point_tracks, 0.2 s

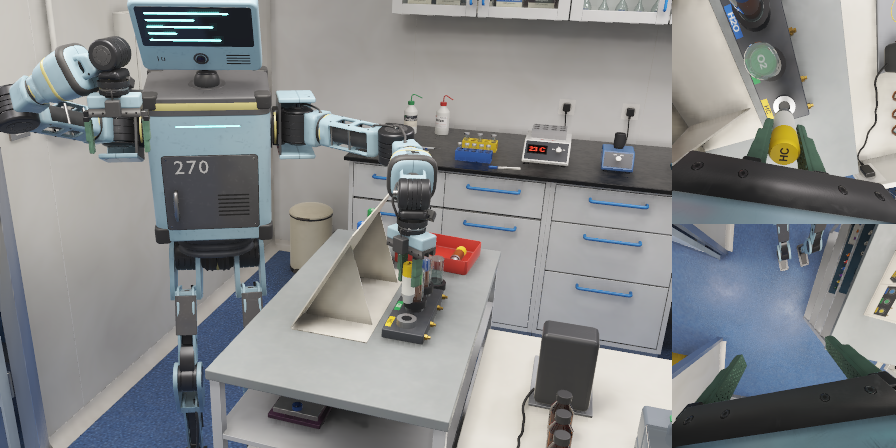R -491 -175 1572, -1 93 36, 99 -4 13, 110. L 169 127 1606, -1 93 37, 65 29 -70, 30. Base. Camera 840, 1 -93 -36
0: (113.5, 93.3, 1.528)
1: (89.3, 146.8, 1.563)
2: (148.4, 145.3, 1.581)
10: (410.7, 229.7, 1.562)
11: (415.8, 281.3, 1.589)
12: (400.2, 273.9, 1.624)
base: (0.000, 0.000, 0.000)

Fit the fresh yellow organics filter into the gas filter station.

0: (113.5, 93.1, 1.529)
1: (89.4, 146.7, 1.563)
2: (148.4, 145.2, 1.581)
10: (410.4, 235.5, 1.567)
11: (414.1, 286.1, 1.597)
12: (401.2, 280.0, 1.626)
